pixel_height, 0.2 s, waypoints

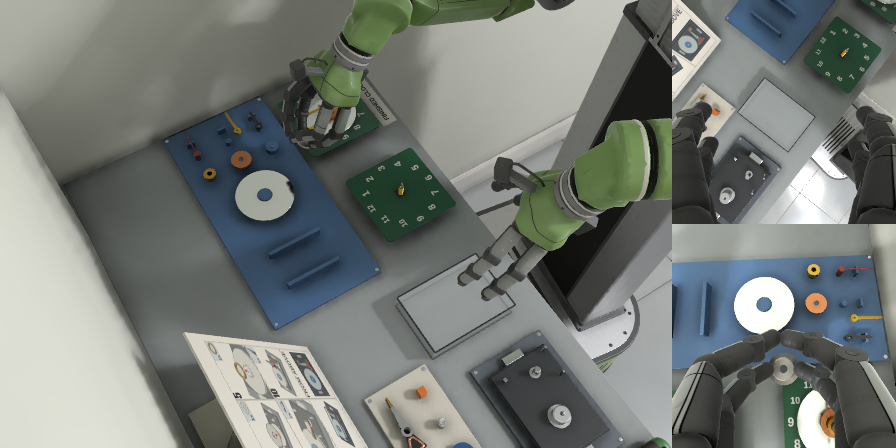R -47 954 698, -48 84 -27, -50 -1 87, 0, tips 18 -10 144, 18 4 142, -18 17 147, -18 -18 147. L 211 842 453, -39 91 14, 38 2 93, 126, tips 18 74 147, 18 -74 147, -18 -74 147, -18 74 147. Base. Camera 1054, 1 87 49, 100 -1 0

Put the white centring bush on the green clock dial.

R332145099499490500500t500501500i500499500m500486495r500514495 L495236212 B500500500
